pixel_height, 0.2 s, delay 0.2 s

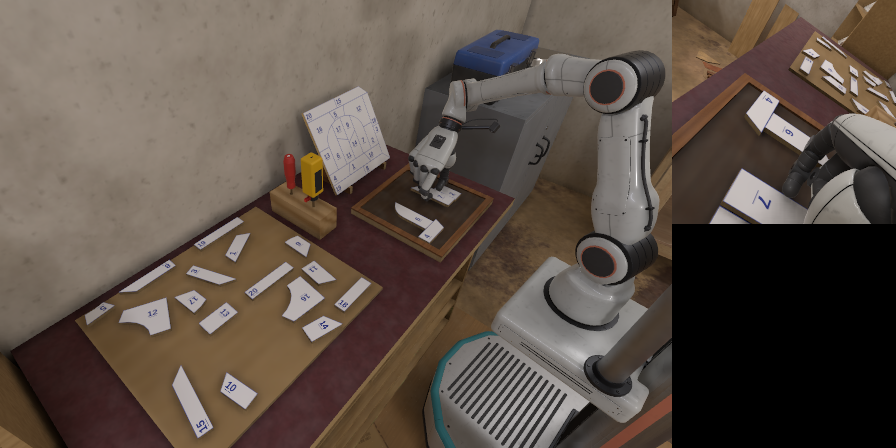R 296 716 920, 3 100 -4, -67 -2 -75, 19, tips 25 38 155, 25 92 157, 9 64 89, -15 61 80, -31 59 72. Base. Camera 744, 1 67 74, 100 -1 0

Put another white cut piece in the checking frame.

R431194025503500498485t500506498i500494498m500500500r500500500l501500500
